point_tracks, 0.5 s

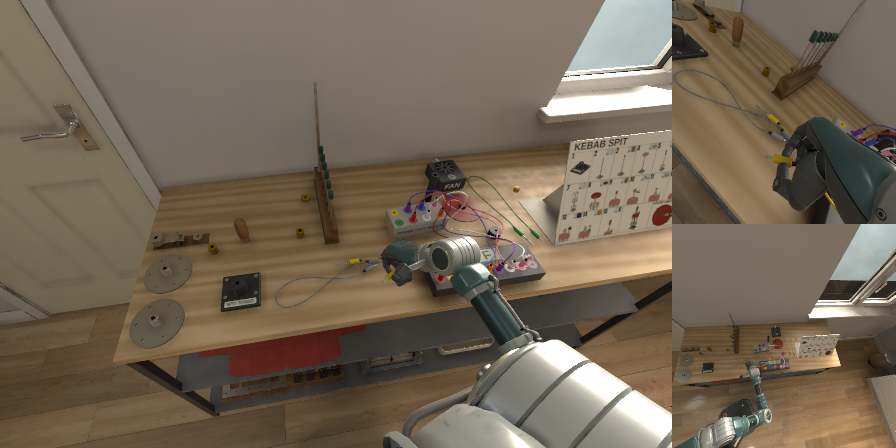R 140 132 779, -14 71 69, -45 -67 59, 1, tips 17 34 106, 19 56 108, 7 44 63, -10 42 57, -22 42 51. Base. Camera 740, 0 -66 -76
0: (403.8, 243.7, 0.696)
1: (392.3, 278.1, 0.773)
2: (387.6, 271.7, 0.786)
3: (0.017, 0.034, 0.106)
4: (0.019, 0.056, 0.108)
5: (0.007, 0.044, 0.063)
6: (-0.010, 0.042, 0.057)
7: (-0.022, 0.042, 0.051)
base: (0.000, 0.000, 0.000)

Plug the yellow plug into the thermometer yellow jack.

0: (423.8, 232.1, 0.630)
1: (436.1, 259.6, 0.715)
2: (431.8, 252.9, 0.728)
3: (0.019, 0.050, 0.097)
4: (0.022, 0.042, 0.099)
5: (0.007, 0.045, 0.063)
6: (-0.010, 0.043, 0.056)
7: (-0.021, 0.041, 0.051)
